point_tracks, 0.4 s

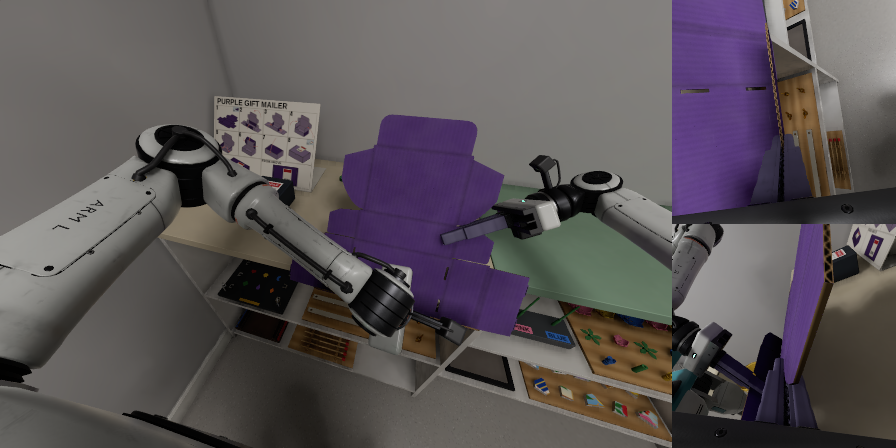R 239 29 482, -90 34 28, 24 -15 96, 2. L 139 187 489, 33 37 87, -24 92 -30, 2. Base. Head 15 42. Camera 1330, 0 -74 -67
0: (508.1, 217.3, 0.449)
1: (447.4, 237.7, 0.472)
2: (444.9, 235.5, 0.493)
10: (392.6, 306.0, 0.385)
11: (397.9, 314.1, 0.485)
12: (399.5, 303.4, 0.492)
base: (0.000, 0.000, 0.000)
head: (0.261, 0.732)

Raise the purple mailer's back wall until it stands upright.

0: (504.9, 218.1, 0.460)
1: (444.7, 237.6, 0.490)
2: (442.9, 234.7, 0.509)
10: (394.2, 296.7, 0.384)
11: (398.3, 312.3, 0.480)
12: (399.7, 302.7, 0.488)
head: (0.260, 0.732)
